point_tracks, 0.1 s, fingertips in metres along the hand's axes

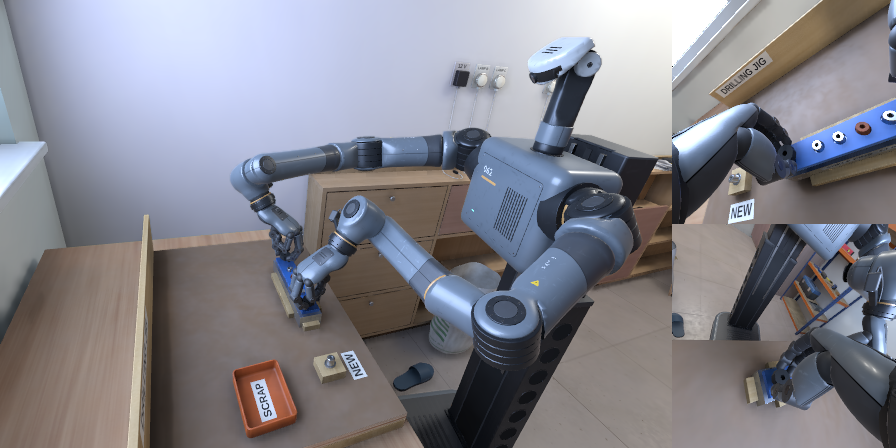R -134 76 980, -11 89 44, 93 25 -27, 21, tips 17 28 123, 25 65 124, 6 65 124, -13 42 57. L -60 166 830, -11 87 47, 81 -20 55, 21, tips 17 -27 124, 25 -65 124, 6 -64 124, -13 -42 57. Base. Camera 637, 12 -88 -46
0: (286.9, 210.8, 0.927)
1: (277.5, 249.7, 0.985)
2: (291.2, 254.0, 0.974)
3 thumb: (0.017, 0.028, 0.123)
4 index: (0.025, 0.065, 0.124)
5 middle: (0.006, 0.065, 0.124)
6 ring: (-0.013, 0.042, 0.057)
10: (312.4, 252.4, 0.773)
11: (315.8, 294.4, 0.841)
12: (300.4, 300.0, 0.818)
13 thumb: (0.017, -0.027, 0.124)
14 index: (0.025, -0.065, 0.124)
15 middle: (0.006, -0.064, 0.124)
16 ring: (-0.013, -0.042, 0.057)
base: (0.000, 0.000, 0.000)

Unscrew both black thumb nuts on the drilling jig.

0: (287.3, 210.1, 0.924)
1: (280.0, 250.2, 0.979)
2: (289.5, 251.9, 0.977)
3 thumb: (0.018, 0.037, 0.121)
4 index: (0.024, 0.059, 0.123)
5 middle: (0.006, 0.061, 0.123)
6 ring: (-0.013, 0.041, 0.057)
10: (312.8, 251.0, 0.772)
11: (312.2, 293.8, 0.837)
12: (303.9, 298.7, 0.819)
13 thumb: (0.018, -0.038, 0.122)
14 index: (0.025, -0.062, 0.123)
15 middle: (0.006, -0.060, 0.123)
16 ring: (-0.013, -0.041, 0.058)
